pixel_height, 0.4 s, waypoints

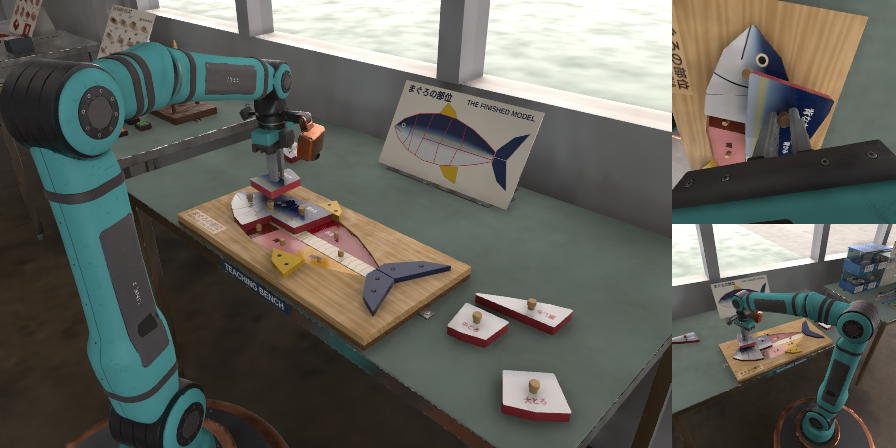R -156 559 1226, 0 100 0, 44 0 90, 15. Base. Camera 663, -1 49 87, 100 3 0

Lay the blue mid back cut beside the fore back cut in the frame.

R314197101499493499485 B500500500
